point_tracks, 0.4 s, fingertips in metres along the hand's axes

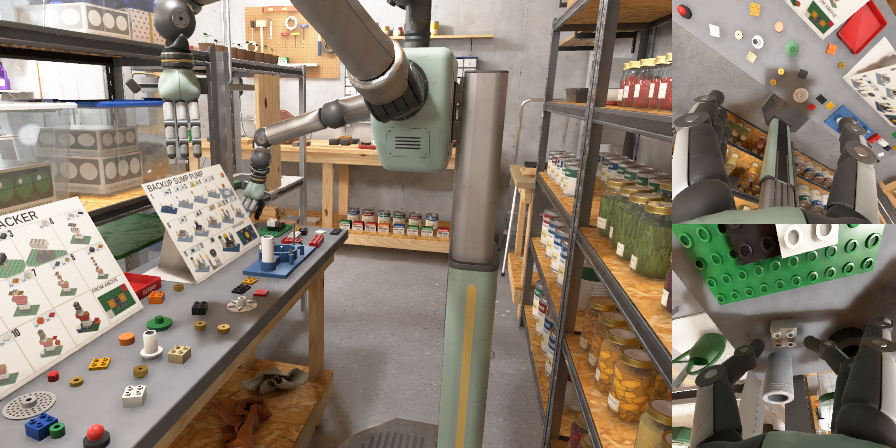R -318 -24 1915, -19 92 34, -42 24 -88, 45, tips 0 -32 145, 23 96 135, 0 31 147, -23 103 129. L -304 -156 1002, -1 97 26, -30 -25 92, 126, tips 0 76 145, 23 -74 147, 0 -74 147, -23 -74 147. Base. Camera 502, 1 -97 -25
0: (255.9, 187.1, 1.875)
1: (256.2, 214.9, 1.944)
2: (246.6, 218.8, 1.887)
3 thumb: (0.000, -0.032, 0.145)
4 index: (0.023, 0.096, 0.135)
5 middle: (0.000, 0.031, 0.147)
6 ring: (-0.023, 0.103, 0.129)
10: (178.1, 82.4, 0.971)
11: (181.8, 141.3, 1.069)
12: (183.5, 148.9, 0.935)
13 thumb: (0.000, 0.076, 0.145)
14 index: (0.023, -0.074, 0.147)
15 middle: (0.000, -0.074, 0.147)
16 ring: (-0.023, -0.074, 0.147)
base: (0.000, 0.000, 0.000)

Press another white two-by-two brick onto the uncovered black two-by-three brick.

0: (255.8, 190.7, 1.878)
1: (255.1, 218.8, 1.941)
2: (247.5, 221.9, 1.896)
3 thumb: (0.000, -0.026, 0.145)
4 index: (0.023, 0.103, 0.129)
5 middle: (0.000, 0.023, 0.147)
6 ring: (-0.023, 0.102, 0.129)
10: (178.2, 82.4, 0.972)
11: (181.9, 141.3, 1.070)
12: (183.5, 148.9, 0.935)
